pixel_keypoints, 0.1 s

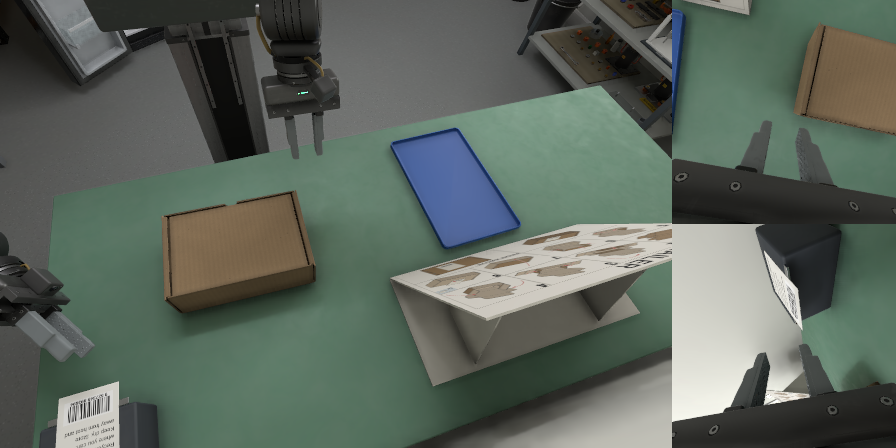R -350 165 476, 77 63 -6, -12 25 96, 36. L -50 -129 610, 4 73 68, -97 20 -16, 30. Base. Camera 629, 4 -49 -87

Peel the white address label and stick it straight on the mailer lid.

R177603508 L462280500 B500500500
